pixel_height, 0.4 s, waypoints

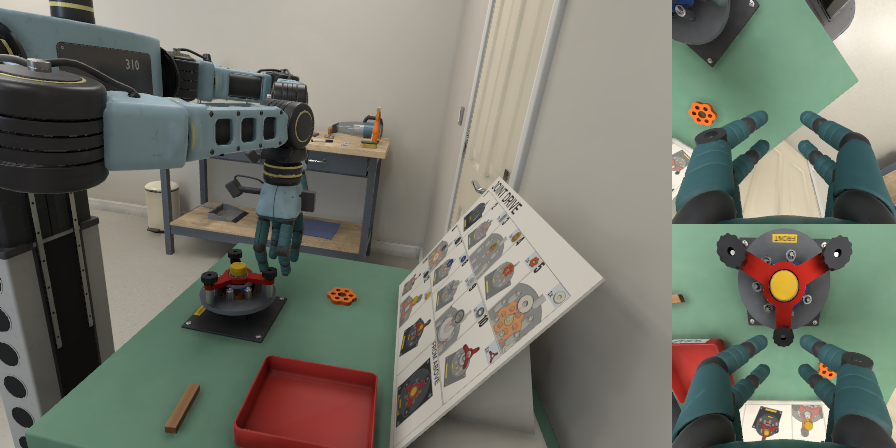R -70 284 586, 0 100 0, 16 0 99, 33, tips 19 -25 131, 19 24 131, -19 24 131, -19 -24 131. L -90 261 806, 0 100 0, -58 0 81, 33, tips 19 24 131, 19 -24 131, -19 -24 131, -19 24 131. Base. Camera 403, 3 34 94, 100 -9 0

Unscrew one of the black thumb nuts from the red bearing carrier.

R279259118500500500501t500500500i500501500m500501500r500499500 L284205141500502500500t500500500i500500500m500500500r500500500 B500500500
